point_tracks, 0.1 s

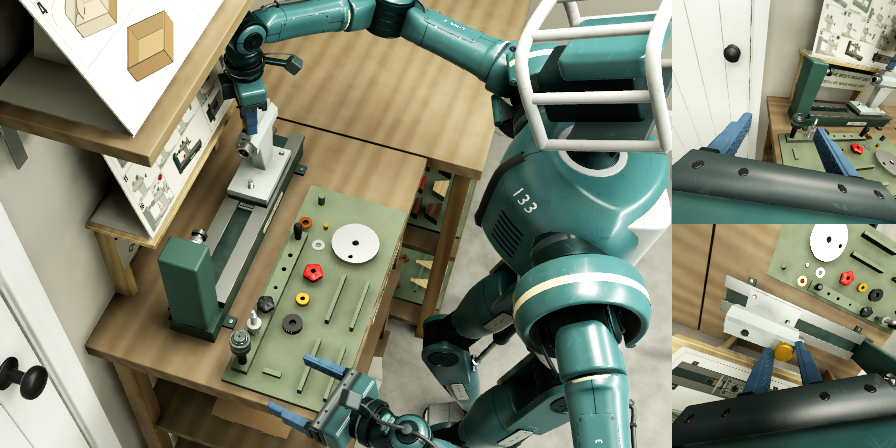R -160 -189 1443, -4 59 80, 31 77 -55, 31. L -64 248 1215, -82 -28 49, 54 -66 53, 86. Base. Camera 1324, 4 -59 -80
0: (244.2, 70.5, 1.346)
1: (244.1, 109.8, 1.457)
2: (251.2, 129.4, 1.429)
10: (358.5, 415.5, 1.156)
11: (312.2, 358.6, 1.243)
12: (273.2, 411.2, 1.187)
base: (0.000, 0.000, 0.000)

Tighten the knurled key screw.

0: (244.1, 70.3, 1.346)
1: (238.2, 112.1, 1.453)
2: (257.1, 126.9, 1.433)
10: (358.6, 415.6, 1.156)
11: (312.2, 358.7, 1.243)
12: (273.3, 411.3, 1.187)
